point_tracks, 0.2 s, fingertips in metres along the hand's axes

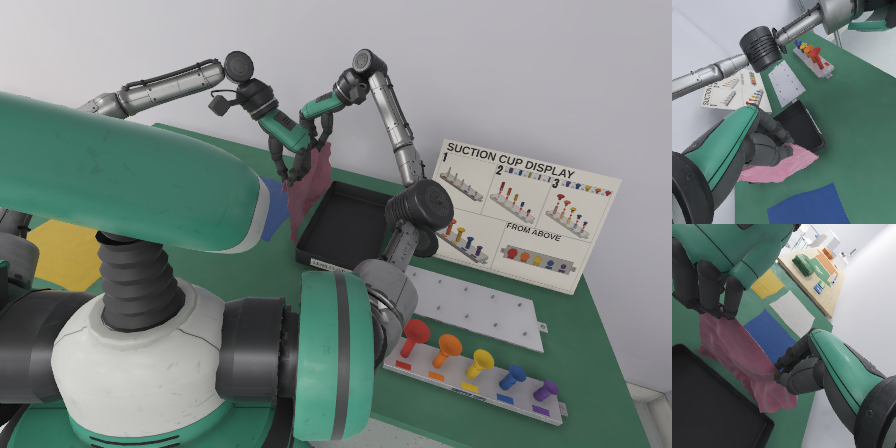R -55 -192 798, -12 74 67, -99 -14 -2, 0, tips 15 37 124, 23 49 125, 5 48 126, -13 47 122, -28 49 109. L -99 -96 680, -11 73 67, -96 -26 13, 0, tips 14 -39 125, 22 -52 126, 4 -52 126, -13 -47 122, -28 -49 109. Base. Camera 619, 11 -74 -67
0: (316.5, 96.7, 0.718)
1: (316.8, 145.7, 0.798)
2: (308.7, 144.6, 0.797)
3 thumb: (0.015, 0.037, 0.124)
4 index: (0.023, 0.049, 0.125)
5 middle: (0.005, 0.048, 0.126)
6 ring: (-0.013, 0.047, 0.122)
7 little: (-0.028, 0.049, 0.109)
10: (288.6, 123.7, 0.599)
11: (283.5, 176.1, 0.681)
12: (292.4, 178.4, 0.679)
13 thumb: (0.014, -0.039, 0.125)
14 index: (0.022, -0.052, 0.126)
15 middle: (0.004, -0.052, 0.126)
16 ring: (-0.013, -0.047, 0.122)
17 little: (-0.028, -0.049, 0.109)
base: (0.000, 0.000, 0.000)

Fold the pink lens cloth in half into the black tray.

0: (324.6, 103.9, 0.723)
1: (323.9, 151.9, 0.803)
2: (315.9, 150.8, 0.803)
3 thumb: (0.017, 0.054, 0.118)
4 index: (0.020, 0.039, 0.122)
5 middle: (0.005, 0.042, 0.123)
6 ring: (-0.013, 0.046, 0.122)
7 little: (-0.028, 0.050, 0.109)
10: (298.7, 132.2, 0.605)
11: (292.4, 183.2, 0.687)
12: (301.3, 185.5, 0.684)
13 thumb: (0.017, -0.061, 0.117)
14 index: (0.020, -0.040, 0.121)
15 middle: (0.005, -0.047, 0.123)
